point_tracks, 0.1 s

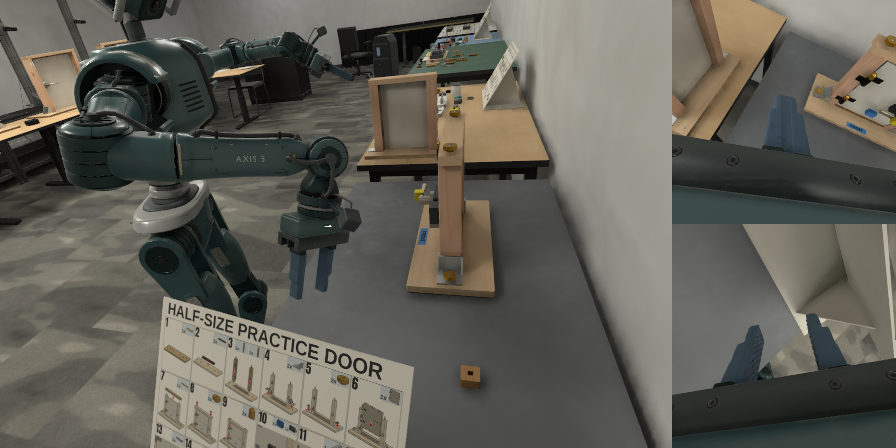R -43 101 643, -12 97 23, -68 9 -73, 45. L 38 -476 1293, 89 41 18, -4 48 -88, 0. Base. Camera 1378, -14 -87 -48
0: (316.5, 213.1, 0.615)
1: (322.7, 281.8, 0.666)
2: (293.1, 290.0, 0.619)
10: (313.1, 57.6, 1.271)
11: (346.6, 76.1, 1.284)
12: (346.7, 75.1, 1.301)
base: (0.000, 0.000, 0.000)

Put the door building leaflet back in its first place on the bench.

0: (297.6, 215.7, 0.580)
1: (302.7, 291.5, 0.622)
2: (273.8, 299.7, 0.568)
10: (313.1, 57.7, 1.271)
11: (346.6, 76.1, 1.284)
12: (346.7, 75.1, 1.302)
